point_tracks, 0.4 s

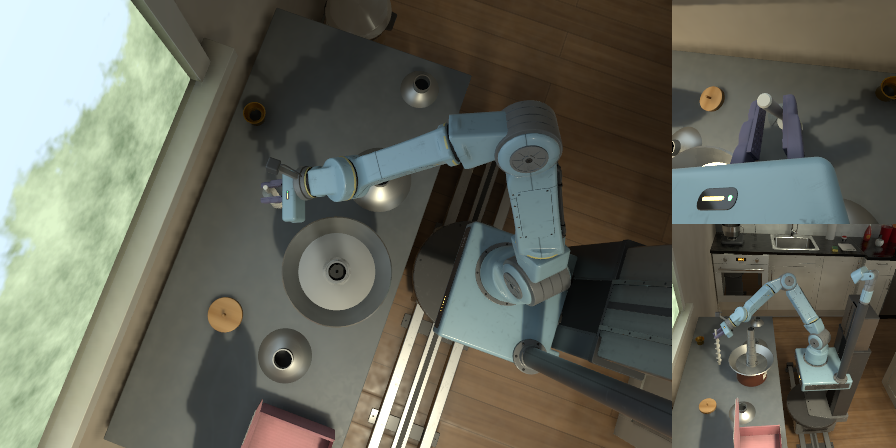R -148 -77 967, -87 6 49, -1 -99 11, 21. Base. Camera 1950, 0 -10 -99
0: (313.3, 181.1, 0.908)
1: (266.2, 196.4, 0.965)
2: (266.3, 177.8, 0.969)
base: (0.000, 0.000, 0.000)

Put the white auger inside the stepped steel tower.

0: (312.9, 179.1, 0.902)
1: (265.6, 197.0, 0.958)
2: (265.7, 173.8, 0.964)
